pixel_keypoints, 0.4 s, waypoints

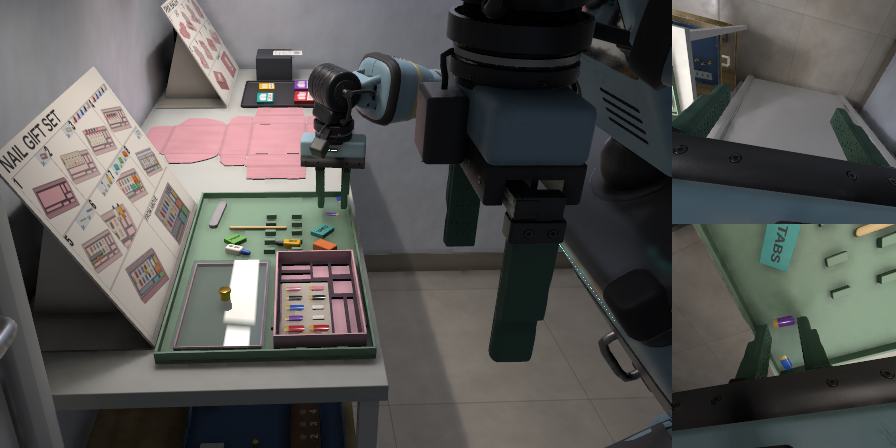R -6 -42 1166, -2 88 47, -100 -4 4, 30. L 87 31 384, -2 89 46, 5 46 -88, 110. Base. Camera 536, 2 -89 -46

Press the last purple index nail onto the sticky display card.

R497377503509471502482469504 L673278500 B500500500
